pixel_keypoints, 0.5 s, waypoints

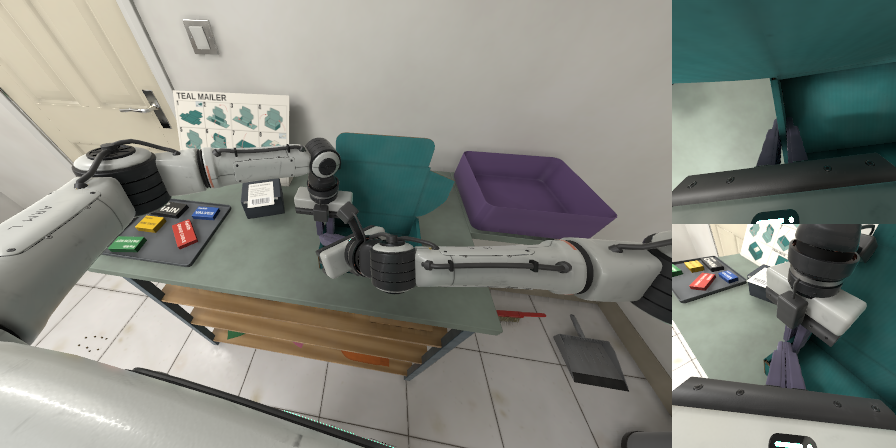R -25 37 551, -41 -8 91, 86 -38 35, 0. L -27 46 628, 0 68 74, 99 12 -11, 10. Base. Head 14 47. Camera 514, 0 -69 -73

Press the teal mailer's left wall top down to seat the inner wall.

R510541549486534540496528544 L489482515494528512486526511 B500500500
